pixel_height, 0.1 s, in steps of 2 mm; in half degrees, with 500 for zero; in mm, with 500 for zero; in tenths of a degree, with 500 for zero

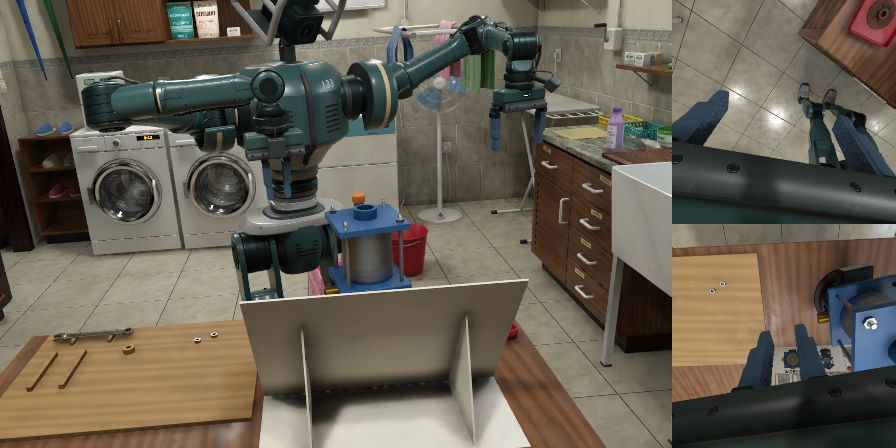R -134 323 1148, 0 100 -1, 97 0 24, 24. L 397 295 1357, 0 100 0, -91 0 -41, 110. Base. Camera 1463, -2 33 95, 100 6 0

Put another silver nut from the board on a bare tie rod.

R260206556501452501500 L516140584500500500500 B500500500
